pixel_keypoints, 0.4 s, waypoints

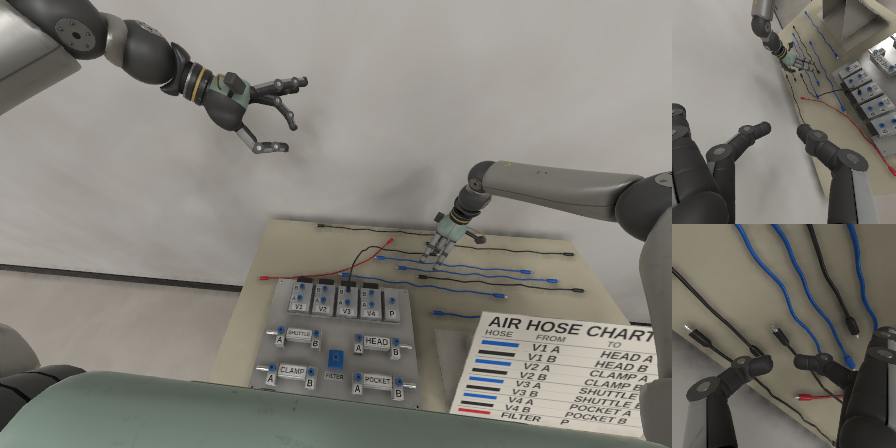R 356 79 783, -9 66 75, -59 57 -57, 21, tips 0 -21 128, 23 99 133, 0 18 129, -23 102 130. L -104 -184 464, 78 30 55, -36 93 1, 29, tips 0 24 145, 23 -103 129, 0 -23 146, -23 -103 129. Base. Head 6 49. Camera 1554, 0 -65 -76

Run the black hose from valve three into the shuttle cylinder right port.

R615520553597538558593553552t500502501i500504497m500500501r500501499 L388314499445385499454348499t500500500i500500500r500500500 B500500500 E500499
